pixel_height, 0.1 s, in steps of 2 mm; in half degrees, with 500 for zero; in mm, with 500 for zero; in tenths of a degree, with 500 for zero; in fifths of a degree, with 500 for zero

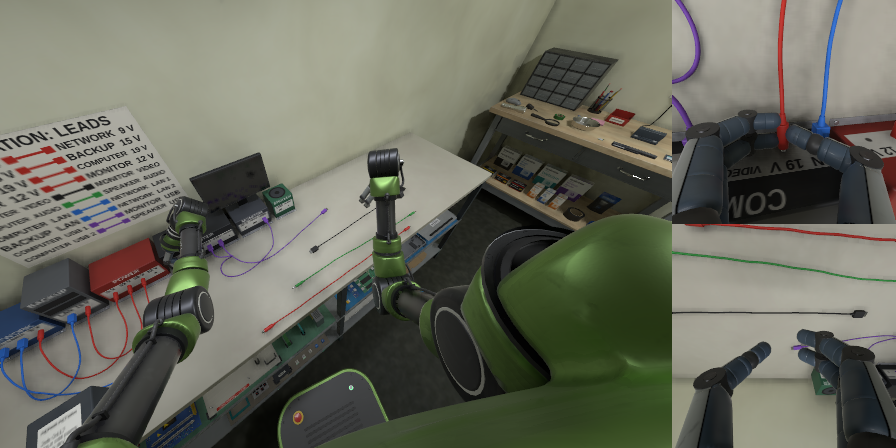R 122 555 580, -22 96 20, -68 0 -73, 29, tips 0 -23 145, 12 22 146, -12 23 147. L -534 717 415, -11 99 -11, -84 -16 -53, 5, tips 0 10 128, 12 -11 131, -12 -11 131. Base. Head -24 50. Camera 1601, 0 77 64, 100 0 0

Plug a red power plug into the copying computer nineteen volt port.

R369198523500500500501t500500500i500500500m500500500 L188260442500501500495t500489493i500509495m500509495 B500500500
